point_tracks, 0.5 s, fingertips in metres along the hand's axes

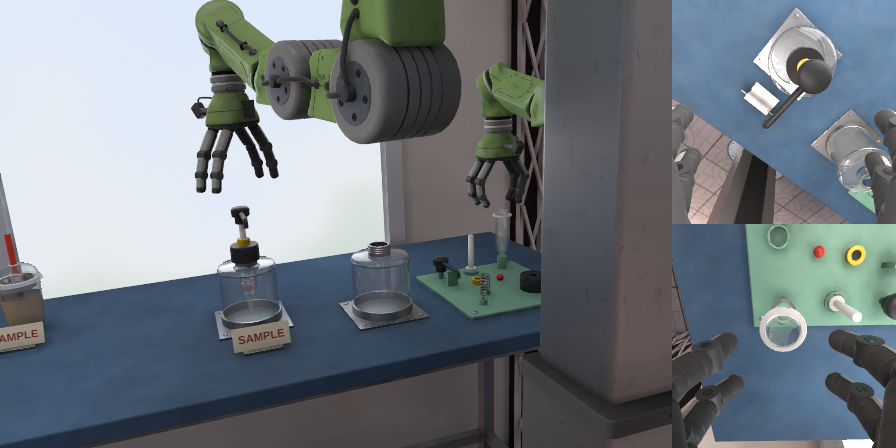R 369 -58 1240, 7 97 24, -96 13 -26, 65, tips 18 -41 147, 18 40 146, -18 40 146, -18 -40 146. L -173 -82 973, 7 97 24, 55 -24 80, 126, tips 18 74 147, 18 -74 147, -18 -74 147, -18 74 147. Base. Camera 424, -7 -97 -24
0: (497.0, 144.6, 1.212)
1: (513.2, 195.2, 1.251)
2: (480.3, 199.7, 1.229)
3 thumb: (0.018, -0.041, 0.147)
4 index: (0.018, 0.040, 0.146)
5 middle: (-0.018, 0.040, 0.146)
6 ring: (-0.018, -0.040, 0.146)
10: (230.3, 108.6, 0.945)
11: (265.1, 170.4, 1.032)
12: (208.2, 184.4, 0.915)
13 thumb: (0.018, 0.074, 0.147)
14 index: (0.018, -0.074, 0.147)
15 middle: (-0.018, -0.074, 0.147)
16 ring: (-0.018, 0.074, 0.147)
base: (0.000, 0.000, 0.000)

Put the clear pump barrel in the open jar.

0: (497.0, 154.8, 1.217)
1: (510.6, 205.2, 1.255)
2: (482.8, 209.1, 1.236)
3 thumb: (0.018, -0.034, 0.147)
4 index: (0.018, 0.034, 0.147)
5 middle: (-0.018, 0.034, 0.147)
6 ring: (-0.018, -0.034, 0.147)
